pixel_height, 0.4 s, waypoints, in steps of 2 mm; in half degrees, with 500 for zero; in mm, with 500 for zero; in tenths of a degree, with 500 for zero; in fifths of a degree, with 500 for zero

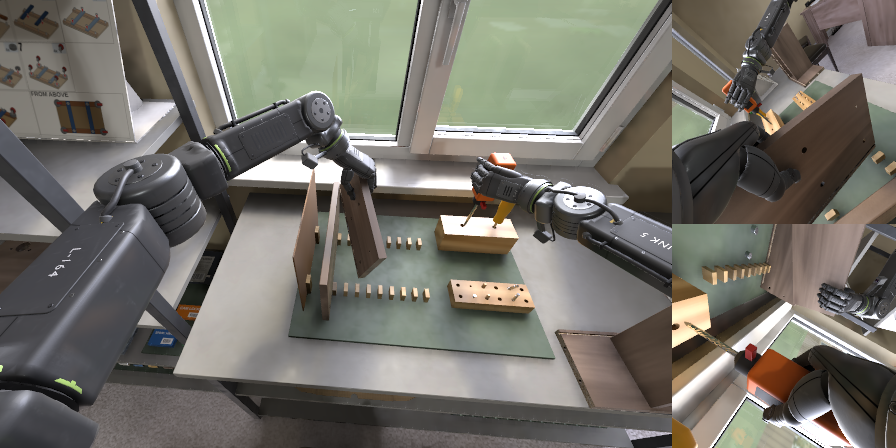R 344 403 518, 19 28 94, -98 2 19, 26, tips 14 16 106, 19 62 108, 4 48 100, -10 47 98, -27 69 93. L 48 420 474, 0 100 1, -100 0 8, 7, tips 18 -30 103, 16 -52 106, 3 -48 105, -11 -53 103, -25 -52 93. Base. Head 4 47. Camera 1391, 0 73 68, 100 0 0

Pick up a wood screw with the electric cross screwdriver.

R499213490498495499485t497524496i499485497m499487492r501489495l498501499 L357194487500500500493t503458467i500529484m501518490r500500500l500500500 B500500500
